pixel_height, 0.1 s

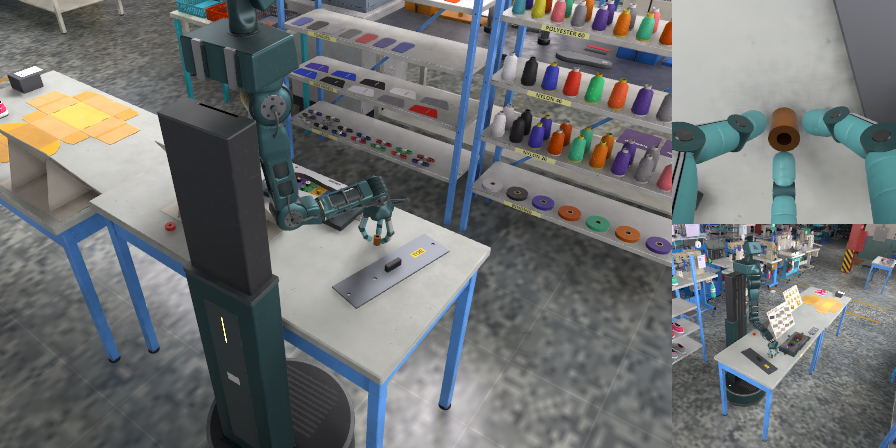R 123 1171 1415, 0 100 0, -26 0 -97, 32, tips 0 -24 153, 21 12 153, -21 12 153. Base. Camera 1204, -1 62 78, 100 1 0

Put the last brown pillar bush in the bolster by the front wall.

R376235033500500500491t500506500i495497500m505497500 B500500500
